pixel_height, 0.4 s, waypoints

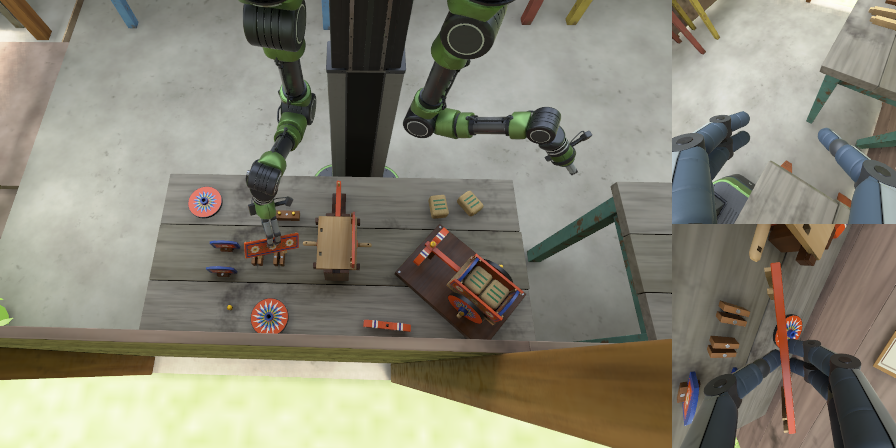R -215 1117 364, 9 74 -66, 44 -62 -64, 2, tips 0 -9 144, 12 10 146, -12 10 146. L 695 1068 623, 56 76 34, 39 12 -91, 73, tips 0 46 145, 12 -45 146, -12 -44 146. Base. Camera 1302, -2 94 35, 100 2 0

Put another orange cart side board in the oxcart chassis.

R283235210487554468498t500522488i500482491m500482491 L563154235t500499499i500500500m500500500 B501500500
